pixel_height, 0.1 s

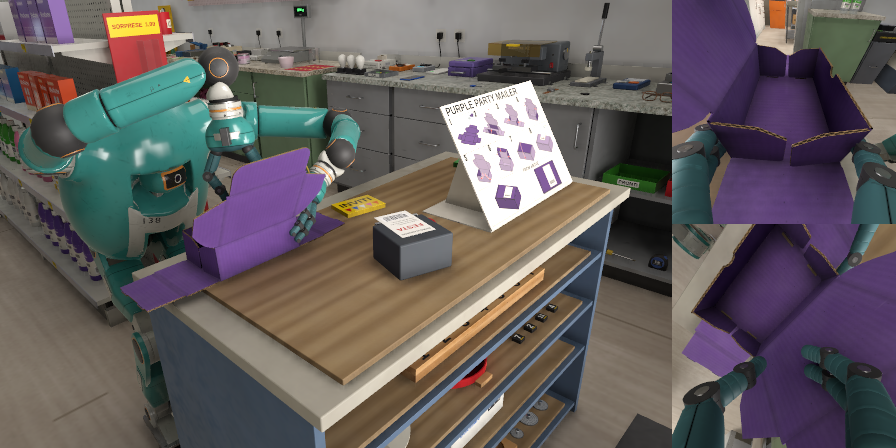R -202 337 923, 6 99 -10, 100 -6 2, 39, tips 0 -28 145, 12 27 146, -12 30 146. L -153 463 1056, -63 50 -59, -69 0 73, 126, tips 0 78 144, 12 -69 148, -12 -68 147. Base. Camera 513, -2 41 91, 100 5 0

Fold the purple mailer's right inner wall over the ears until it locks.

R214199167511506499505t500499500i500501500m500508500 L277229036501499499488t500464509i500516504m500528503 B500500500
